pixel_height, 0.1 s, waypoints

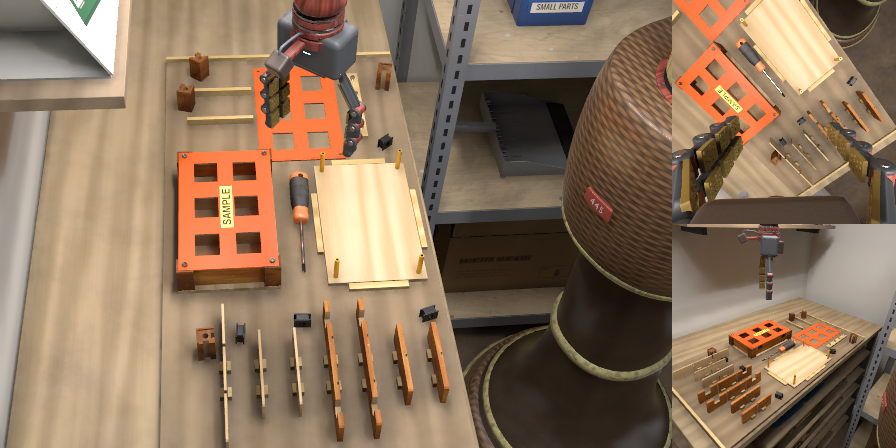R 17 887 940, 0 100 0, 85 0 -53, 104. Base. Camera 1208, 4 75 66, 100 -5 0

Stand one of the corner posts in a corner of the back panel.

R312128321501499500500 B546509500
